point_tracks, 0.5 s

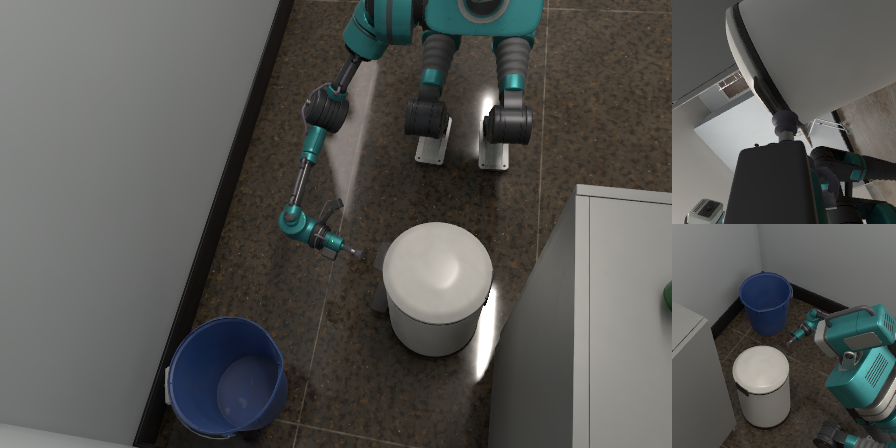R 61 76 1320, 89 41 -20, 13 18 97, 40. Camera 1546, -13 -44 -89
0: (316.4, 234.0, 1.344)
1: (359.0, 252.7, 1.291)
2: (361.2, 255.9, 1.349)

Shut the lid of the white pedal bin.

0: (294.6, 224.7, 1.324)
1: (337.8, 243.7, 1.276)
2: (339.9, 247.1, 1.335)
